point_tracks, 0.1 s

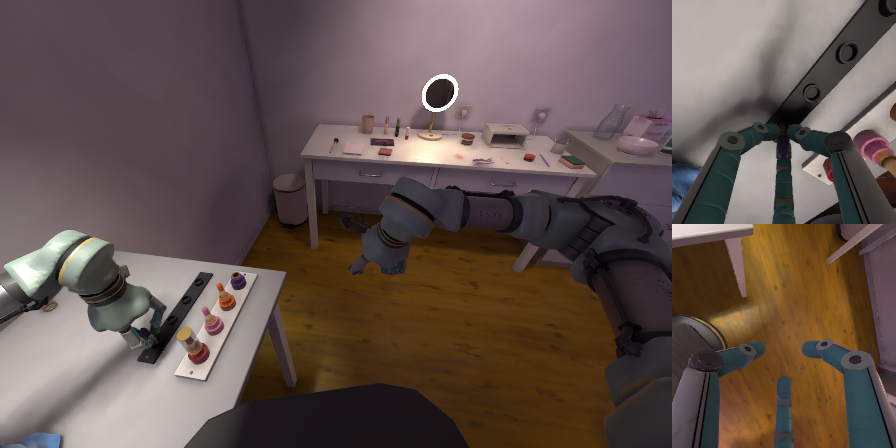R 82 87 580, -12 47 88, 83 -43 35, 49, tips 0 -33 146, 28 16 146, -28 17 146. L -407 239 551, 0 77 64, 51 -54 66, 11, tips 0 13 146, 12 -7 146, -12 -7 146. Base. Camera 586, 0 -77 -64
0: (386.8, 239.6, 0.475)
1: (358.8, 268.6, 0.568)
2: (382.6, 254.0, 0.592)
3: (0.000, -0.033, 0.146)
4: (0.028, 0.016, 0.146)
5: (-0.028, 0.017, 0.146)
10: (116.4, 301.5, 0.475)
11: (153.4, 327.8, 0.561)
12: (139.2, 339.6, 0.541)
13: (0.000, 0.013, 0.146)
14: (0.012, -0.007, 0.146)
15: (-0.012, -0.007, 0.146)
base: (0.000, 0.000, 0.000)

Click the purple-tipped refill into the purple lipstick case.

0: (386.9, 239.6, 0.475)
1: (358.7, 268.7, 0.568)
2: (382.7, 254.0, 0.592)
5: (-0.029, 0.017, 0.146)
10: (113.3, 296.9, 0.467)
11: (152.6, 323.2, 0.555)
12: (135.6, 337.1, 0.531)
13: (0.000, -0.012, 0.129)
14: (-0.019, 0.011, 0.120)
15: (0.019, 0.011, 0.119)
